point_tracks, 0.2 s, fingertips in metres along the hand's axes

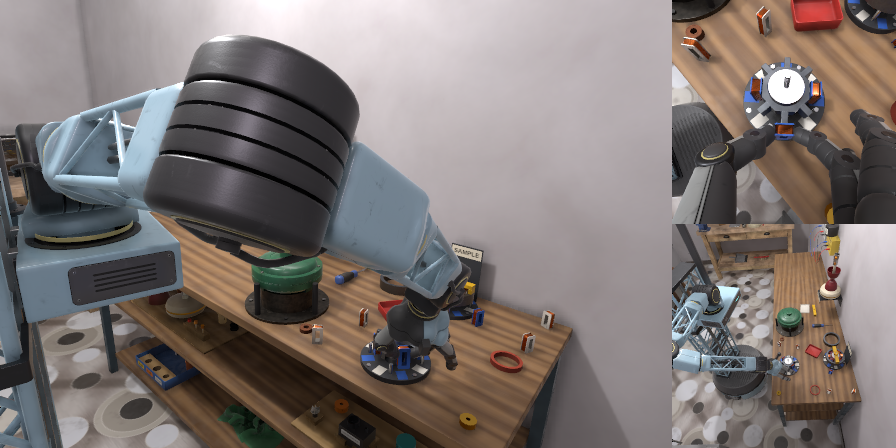R 146 269 865, -6 68 73, 100 -1 8, 20, tips 0 -23 175, 30 95 176, 0 20 177, -30 94 176. Base. Camera 583, 3 -96 -29
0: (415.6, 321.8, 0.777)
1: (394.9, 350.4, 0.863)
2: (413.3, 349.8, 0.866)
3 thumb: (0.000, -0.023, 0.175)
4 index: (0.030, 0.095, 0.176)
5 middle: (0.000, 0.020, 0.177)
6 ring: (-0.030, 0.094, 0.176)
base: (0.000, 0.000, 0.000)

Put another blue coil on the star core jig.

0: (414.9, 321.2, 0.779)
1: (398.1, 349.5, 0.867)
2: (409.4, 349.1, 0.868)
3 thumb: (0.000, -0.005, 0.168)
5 middle: (0.000, -0.007, 0.165)
6 ring: (-0.030, 0.095, 0.177)
